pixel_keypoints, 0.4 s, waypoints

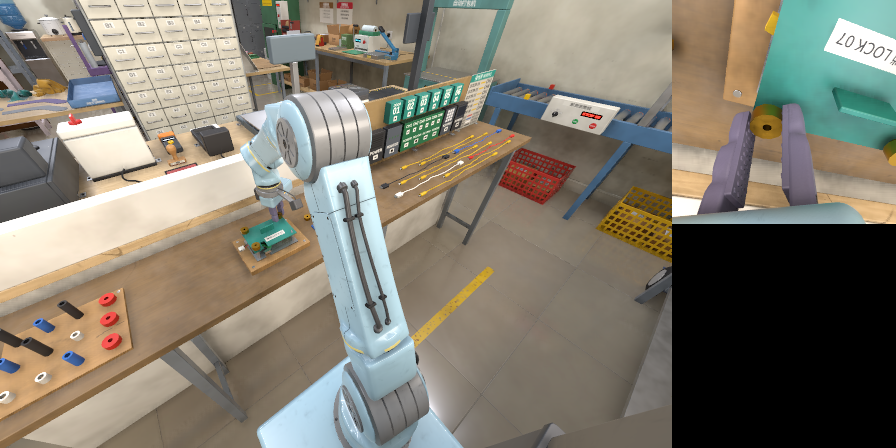R -174 -22 725, 0 73 68, -38 63 -68, 21. Base. Camera 541, 0 -74 -67

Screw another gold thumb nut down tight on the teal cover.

R432435501441484491438490511 B500500500
